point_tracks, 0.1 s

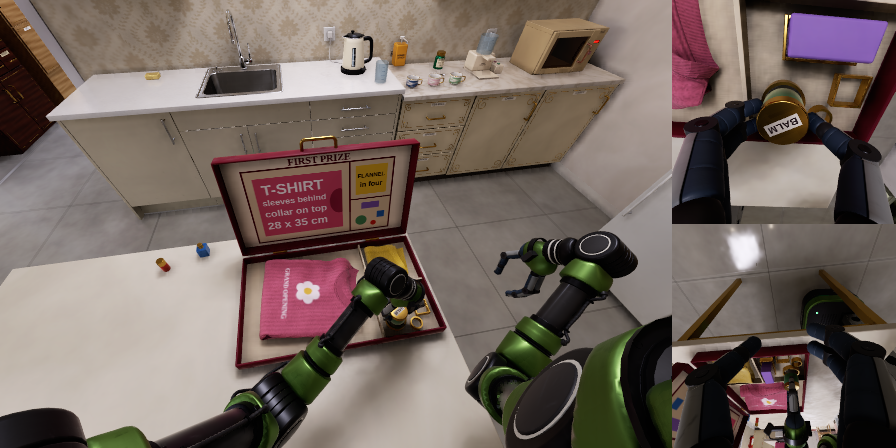R 479 160 739, -25 67 70, 17 74 -65, 50, tips 0 -34 146, 12 33 147, -12 34 147. L 184 258 770, 1 65 76, 99 -12 9, 45, tips 0 31 145, 12 -31 147, -12 -31 147. Base. Head -6 49. Camera 819, 0 -66 -75
0: (539.8, 254.9, 0.655)
1: (498.5, 269.2, 0.762)
2: (513.3, 291.3, 0.716)
3: (0.000, -0.034, 0.146)
4: (0.012, 0.033, 0.147)
5: (-0.012, 0.034, 0.147)
10: (406.0, 292.4, 0.680)
11: (408.5, 309.4, 0.773)
12: (387.1, 312.7, 0.767)
13: (0.000, 0.031, 0.145)
14: (0.012, -0.031, 0.147)
15: (-0.012, -0.031, 0.147)
base: (0.000, 0.000, 0.000)
head: (-0.099, 0.851)

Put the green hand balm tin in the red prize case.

0: (539.8, 254.9, 0.655)
1: (498.5, 269.2, 0.761)
2: (513.3, 291.3, 0.716)
10: (405.1, 292.8, 0.684)
11: (405.3, 310.1, 0.777)
12: (388.9, 312.6, 0.772)
13: (0.000, 0.023, 0.143)
14: (0.012, -0.023, 0.145)
15: (-0.012, -0.023, 0.145)
